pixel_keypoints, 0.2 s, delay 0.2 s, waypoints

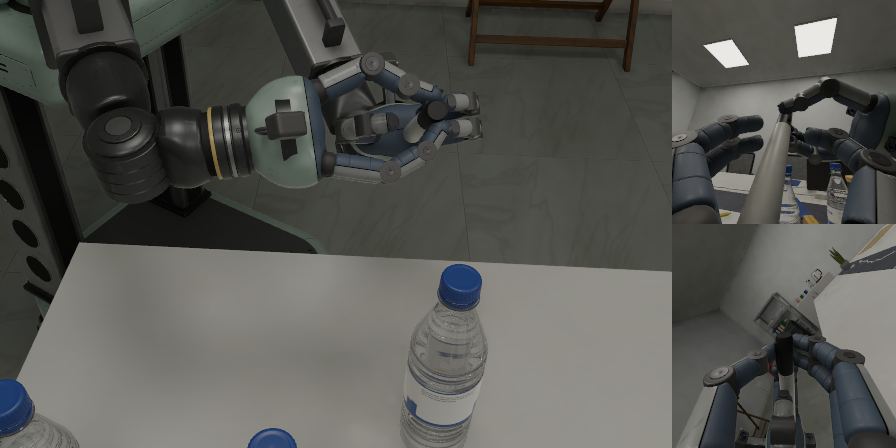R 75 -91 599, 99 -15 5, 15 99 0, 12, tips 0 -14 145, 12 15 146, -12 15 146. L 76 -92 631, 16 1 -99, -98 12 -16, 40, tips 0 29 129, 12 -28 130, -12 -28 131. Camera 624, 1 -74 -68

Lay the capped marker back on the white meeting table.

R428368495570340512571376512t500514494i500489496m500489496 L547321554546296565607287564t500500500i500501499m500500500
